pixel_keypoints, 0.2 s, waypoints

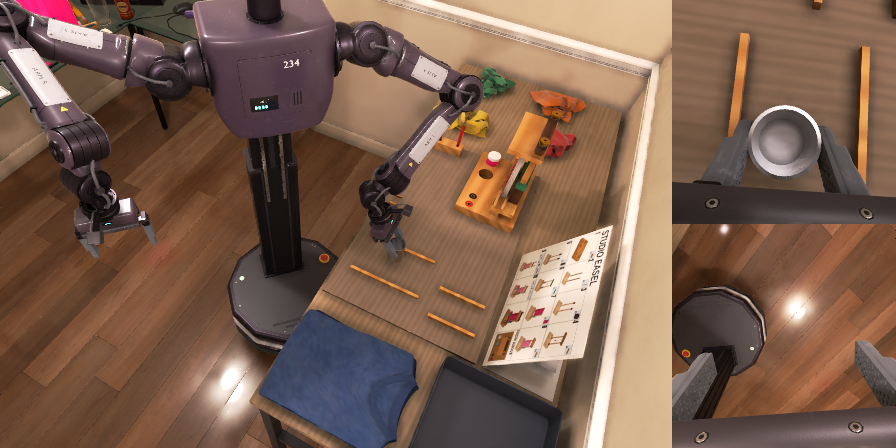R -465 45 1005, -3 60 80, -95 22 -21, 110. L 185 69 1382, 41 72 56, -46 69 -56, 49. Base. Camera 2000, 3 -61 -80

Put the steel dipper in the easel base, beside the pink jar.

R269478500 L559473500569526503575504500 B500500500
